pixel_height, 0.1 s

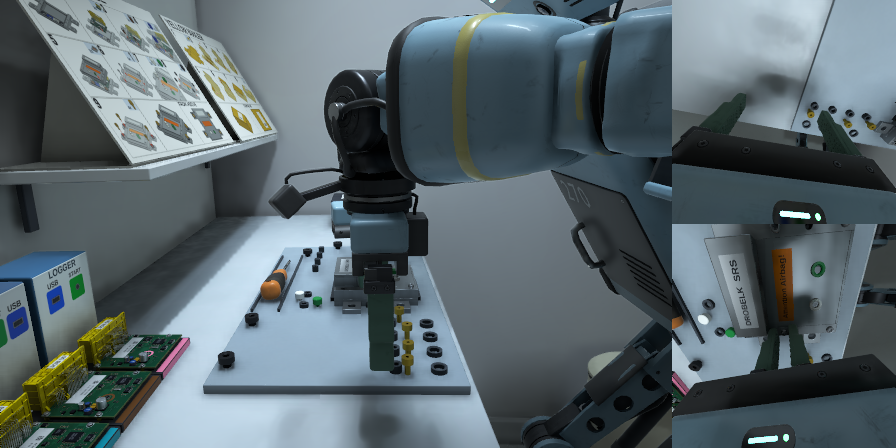R 45 253 696, 0 100 0, 100 0 10, 15. L 36 208 430, 0 100 0, 6 0 100, 101. Base. Camera 308, -1 23 97, 100 4 0

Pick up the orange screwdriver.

R365262079500498500523 L375293134500498500460 B500500500
